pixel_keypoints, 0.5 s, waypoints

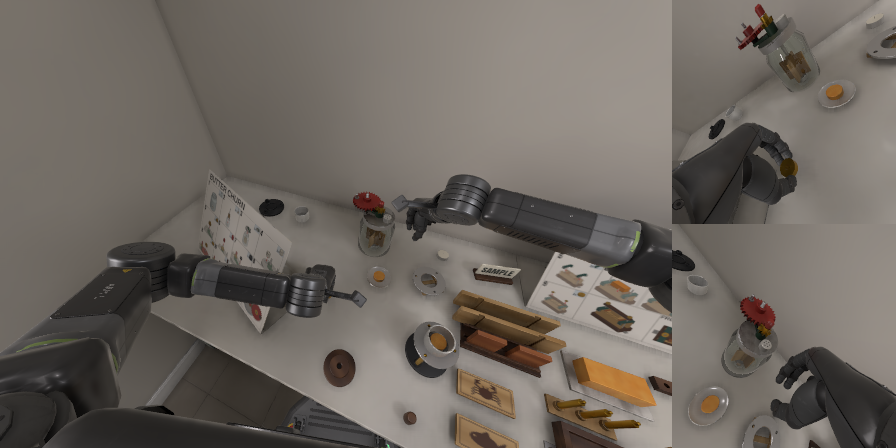R 212 20 605, 0 70 72, 4 -72 70, 22, tips 15 28 124, 24 65 125, 6 66 125, -10 40 66, -21 39 59. L -26 197 640, 0 69 72, -16 71 -68, 21, tips 15 -29 124, 24 -66 126, 6 -64 125, -9 -41 57, -21 -40 52. Base. Head 7 46. Camera 650, 0 -70 -72

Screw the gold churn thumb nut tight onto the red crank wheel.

R589457500578520496575499505t500499500i500500500m500500500r500500500l500500500 L506508361504561388505549374t502482495i498510497m500508497r499497499l500499499 B500500500 E500499
